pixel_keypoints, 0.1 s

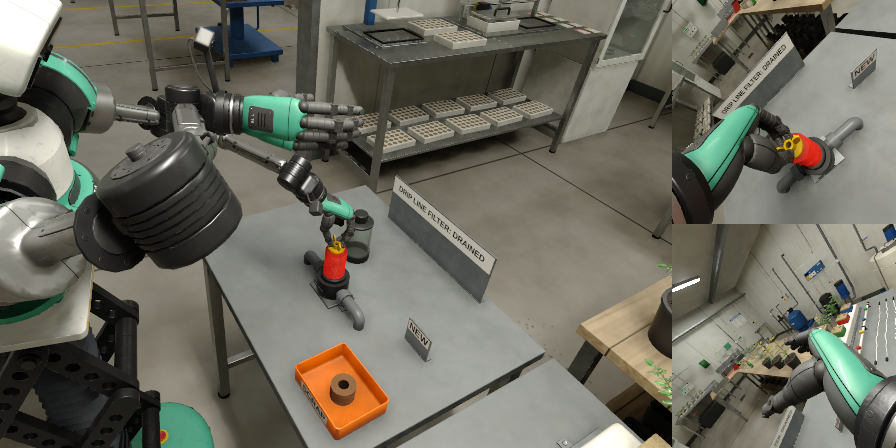R -8 -184 756, 75 -22 62, 65 38 -66, 96, tips 15 -12 123, 21 106 124, 4 106 125, -13 107 122, -28 104 102. L 1 42 1167, -7 80 59, -95 14 -30, 8, tips 15 -34 124, 24 -59 126, 6 -55 123, -10 -43 55, -22 -42 51. Base. Camera 910, 8 -79 -61

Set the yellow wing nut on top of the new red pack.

R430333500 L503464500496526501503524499t501497500i500502499r500501500l501501501 B500500500
